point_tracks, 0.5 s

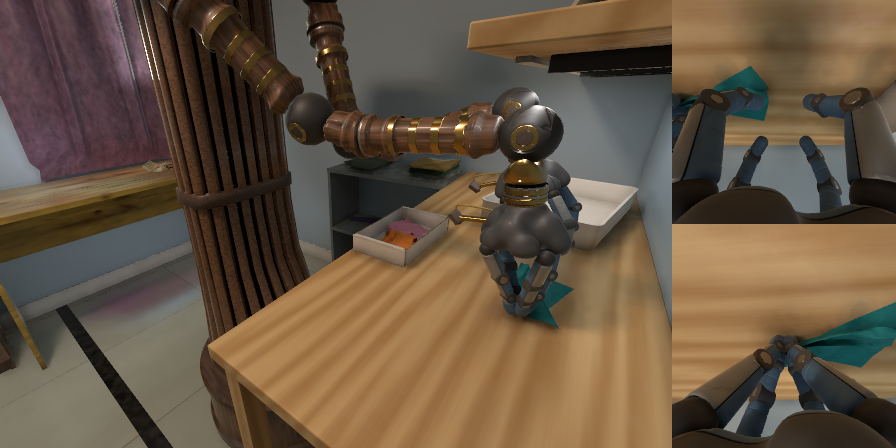R 318 135 541, 12 94 31, 99 -13 1, 4, tips 0 -10 184, 9 0 183, -3 13 182, -9 1 183. L 441 37 662, 30 94 17, -5 -16 99, 79, tips 0 49 179, 50 -1 179, 0 -50 179, -49 0 179. Base. Camera 1178, -4 -92 -40
0: (521.0, 236.7, 0.503)
1: (509.9, 301.2, 0.541)
2: (523.3, 299.4, 0.541)
3: (0.000, -0.010, 0.184)
4: (0.009, 0.000, 0.183)
5: (-0.003, 0.013, 0.182)
6: (-0.009, 0.001, 0.183)
10: (530.0, 186.6, 0.642)
11: (525.5, 235.8, 0.711)
12: (558.7, 245.7, 0.613)
13: (0.000, 0.049, 0.179)
14: (0.050, -0.001, 0.179)
15: (0.000, -0.050, 0.179)
16: (-0.049, 0.000, 0.179)
base: (0.000, 0.000, 0.000)

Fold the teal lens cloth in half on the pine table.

0: (521.0, 236.7, 0.503)
1: (511.0, 301.2, 0.541)
2: (522.2, 299.6, 0.541)
3: (0.000, 0.013, 0.172)
4: (-0.018, 0.000, 0.169)
5: (0.000, -0.013, 0.166)
6: (0.019, 0.000, 0.168)
10: (538.2, 192.1, 0.629)
11: (525.4, 239.4, 0.708)
12: (557.3, 254.6, 0.613)
14: (0.049, 0.000, 0.179)
15: (0.000, -0.049, 0.179)
16: (-0.050, 0.000, 0.178)
